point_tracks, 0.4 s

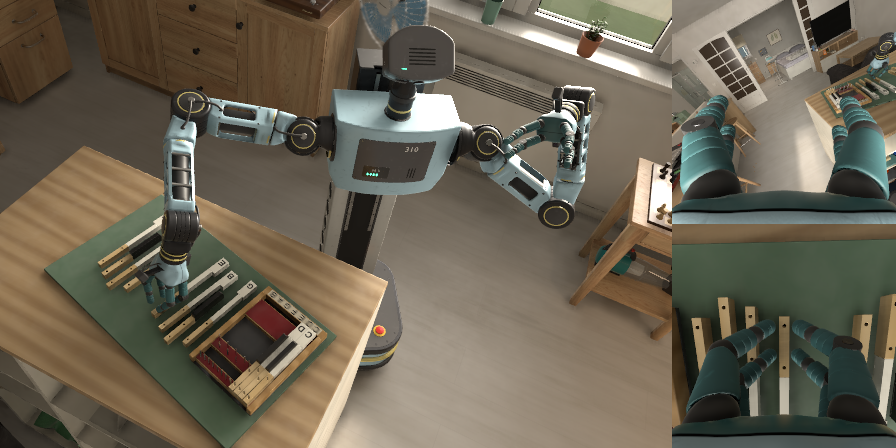R -408 179 1271, -34 79 51, -76 -55 34, 16, tips 19 -16 131, 19 16 131, -19 16 131, -19 -17 131. L 438 -158 1176, -61 61 -50, -75 -23 63, 112, tips 19 66 131, 19 -66 131, -19 -66 131, -19 66 131. Base. Camera 1184, 12 -64 -76
0: (170.5, 260.6, 1.209)
1: (166.1, 303.7, 1.264)
2: (156.1, 294.4, 1.277)
3: (0.019, -0.016, 0.131)
4: (0.019, 0.016, 0.131)
5: (-0.019, 0.016, 0.131)
6: (-0.019, -0.017, 0.131)
10: (558.8, 121.8, 1.236)
11: (508.0, 146.2, 1.217)
12: (567.3, 154.9, 1.135)
13: (0.019, 0.066, 0.131)
14: (0.019, -0.066, 0.131)
15: (-0.019, -0.066, 0.131)
16: (-0.019, 0.066, 0.131)
base: (0.000, 0.000, 0.000)

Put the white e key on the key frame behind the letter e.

0: (171.3, 265.1, 1.222)
1: (166.9, 307.6, 1.277)
2: (157.0, 298.3, 1.290)
3: (0.019, -0.015, 0.131)
6: (-0.019, -0.016, 0.131)
10: (558.8, 121.9, 1.236)
11: (507.9, 146.3, 1.217)
12: (567.3, 155.0, 1.135)
